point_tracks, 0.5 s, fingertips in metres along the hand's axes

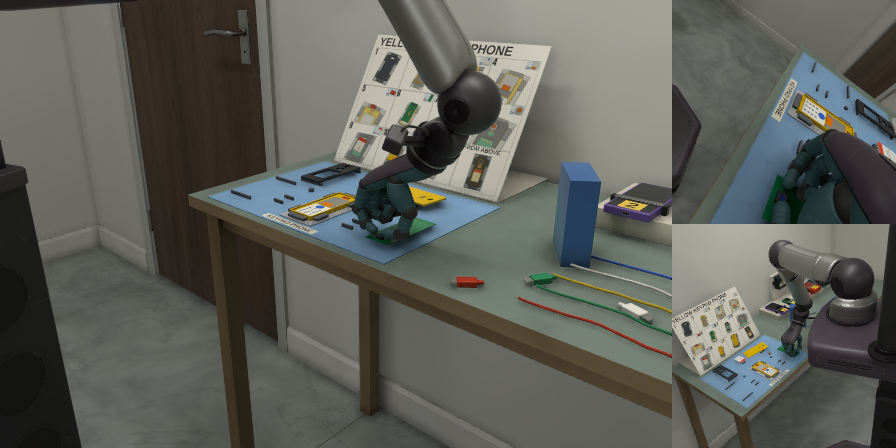R 65 21 913, -4 94 33, -69 -27 68, 5, tips 17 33 106, 18 62 108, 7 43 74, -10 40 66, -22 39 60. Base. Camera 366, -2 -93 -37
0: (386.0, 155.6, 0.873)
1: (387.0, 240.3, 0.904)
2: (374.2, 235.3, 0.921)
3 thumb: (0.017, 0.033, 0.106)
4 index: (0.018, 0.062, 0.108)
5 middle: (0.007, 0.043, 0.074)
6 ring: (-0.010, 0.040, 0.066)
7 little: (-0.022, 0.039, 0.060)
base: (0.000, 0.000, 0.000)

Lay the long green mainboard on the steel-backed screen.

0: (385.8, 156.4, 0.873)
1: (385.6, 240.6, 0.906)
2: (375.3, 236.6, 0.920)
3 thumb: (0.017, 0.038, 0.106)
4 index: (0.019, 0.054, 0.109)
7 little: (-0.021, 0.039, 0.059)
